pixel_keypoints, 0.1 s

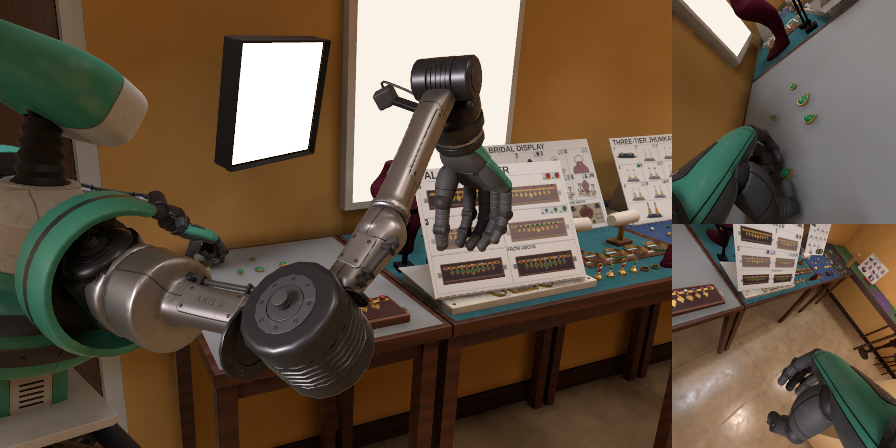R 158 20 792, -15 97 18, 69 -3 72, 36, tips 15 21 124, 21 72 125, 4 72 125, -12 73 122, -27 75 109. L -332 116 1557, 4 94 35, -82 23 -53, 13, tips 18 -27 106, 17 -67 107, 6 -43 75, -10 -40 66, -21 -39 59. Base. Camera 600, 2 -95 -31

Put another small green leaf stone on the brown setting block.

R634387500606522502627521498t500500500i500501500l500500500 L368504500368569502377565499t500500500i500500500m500500500r500500500l500500500 B500500500
